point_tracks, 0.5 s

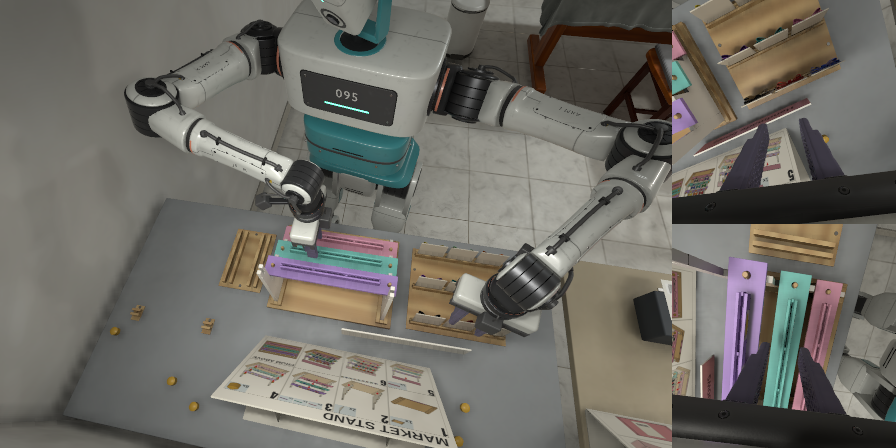R -51 48 833, 2 47 88, 18 -87 46, 40. L 265 201 703, 1 48 88, 90 38 -22, 42. Base. Camera 1730, -2 -47 -88
0: (309.2, 219.2, 0.727)
1: (311.1, 254.5, 0.820)
2: (316.3, 232.2, 0.847)
10: (488.4, 306.9, 0.597)
11: (481.3, 329.5, 0.696)
12: (451.2, 315.8, 0.710)
base: (0.000, 0.000, 0.000)

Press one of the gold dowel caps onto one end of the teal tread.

0: (274.0, 218.5, 0.705)
1: (280.0, 254.7, 0.798)
2: (286.3, 231.8, 0.825)
10: (511.4, 329.6, 0.620)
11: (498.9, 358.0, 0.708)
12: (469.6, 342.1, 0.724)
